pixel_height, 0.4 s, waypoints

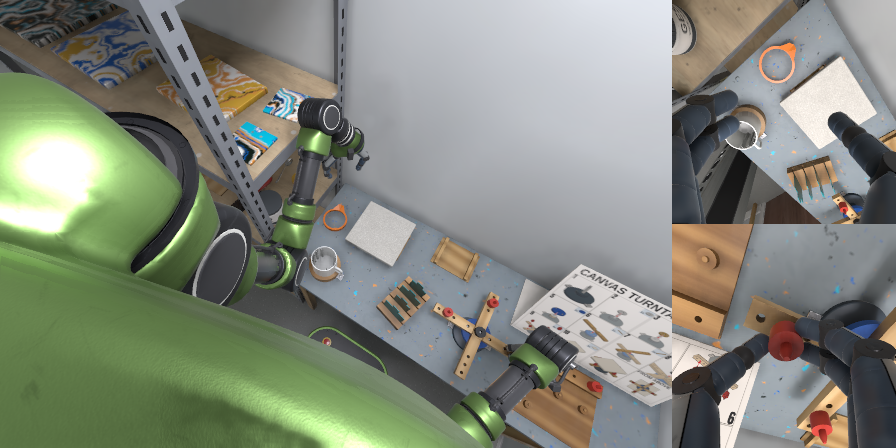R 534 874 29, 0 100 1, -100 0 6, 20, tips 0 -19 145, 12 17 147, -12 18 147. L 23 644 517, -5 99 9, 98 3 22, 74, tips 0 46 145, 12 -45 147, -12 -45 147. Base. Camera 979, 0 89 46, 100 0 0

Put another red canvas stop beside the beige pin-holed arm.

R517353094500500500485t500508497i500493498m500494498 L343168335500500500501t500500500i500500500m500500500 B500500500
